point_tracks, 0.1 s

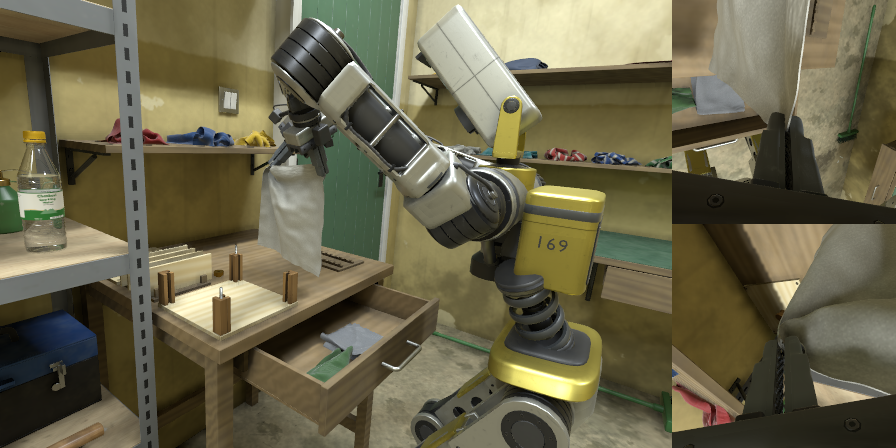R -164 -164 1020, -68 67 30, 49 72 -50, 4. L -32 -126 881, 23 77 60, 67 -57 47, 2. Base. Camera 1182, 6 -97 -22
0: (303.0, 128.5, 0.984)
1: (272.0, 159.0, 1.026)
2: (275.7, 164.7, 1.014)
10: (306.8, 120.7, 0.809)
11: (324.3, 166.3, 0.886)
12: (317.8, 171.1, 0.876)
base: (0.000, 0.000, 0.000)

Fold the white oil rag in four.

0: (300.0, 129.2, 0.981)
1: (268.5, 159.3, 1.022)
2: (272.4, 165.6, 1.009)
10: (307.7, 122.4, 0.811)
11: (325.2, 167.5, 0.888)
12: (319.8, 172.1, 0.878)
